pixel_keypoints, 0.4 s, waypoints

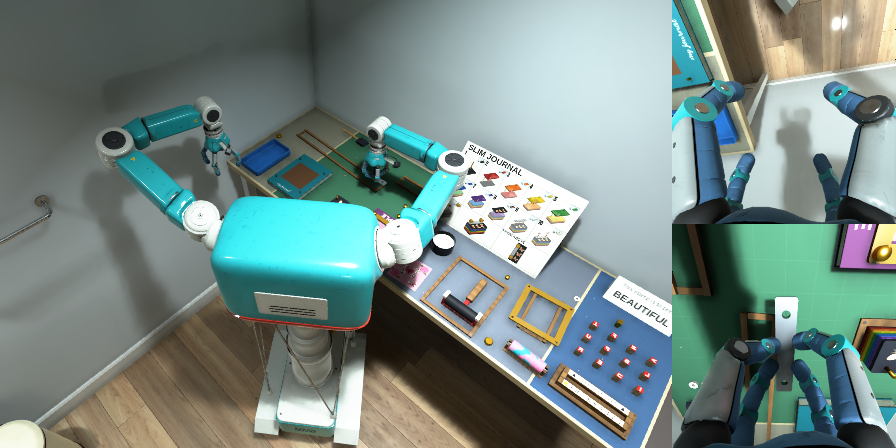R 148 -184 1560, 1 63 78, -100 5 -3, 19, tips 0 -13 123, 19 0 124, 0 19 123, -17 0 123. L -397 -217 1453, 0 64 77, -13 77 -63, 93, tips 0 53 123, 53 0 124, 0 -53 123, -54 0 123. Base. Camera 1194, -1 -63 -77

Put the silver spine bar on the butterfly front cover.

R515400488517434491512438485t500524483i465500475m500467477r532500477 L379366500382421502391392497t500500500i500500500m500500500 B500500500
